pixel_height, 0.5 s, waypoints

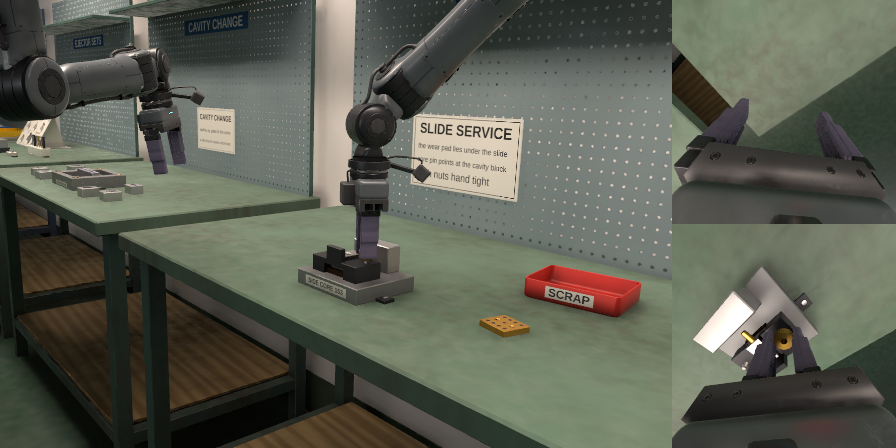R 58 256 1021, 0 100 0, 15 0 -99, 25. L -360 157 1358, 15 98 8, -14 10 -99, 94. Base. Camera 336, 0 20 98, 100 -2 0

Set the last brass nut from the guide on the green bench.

R366248081500369500475 L169162180 B501500500
